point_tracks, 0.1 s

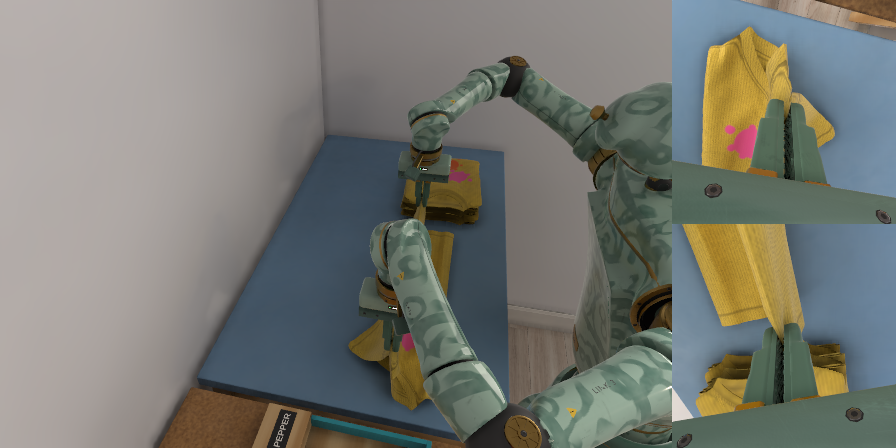R 202 -55 1160, 5 76 65, -97 -12 21, 3. L 96 202 839, 1 81 59, -97 -14 20, 3. Base. Camera 1614, -3 -78 -63
0: (424.3, 156.7, 1.082)
1: (425.6, 200.2, 1.158)
2: (415.7, 199.1, 1.163)
10: (395.9, 290.0, 0.769)
11: (384.4, 340.1, 0.841)
12: (397.9, 342.7, 0.837)
base: (0.000, 0.000, 0.000)

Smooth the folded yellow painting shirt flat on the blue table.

0: (433.3, 151.3, 1.067)
1: (433.6, 195.3, 1.144)
2: (424.2, 194.3, 1.149)
10: (408.2, 284.6, 0.756)
11: (396.5, 336.2, 0.828)
12: (408.8, 338.4, 0.824)
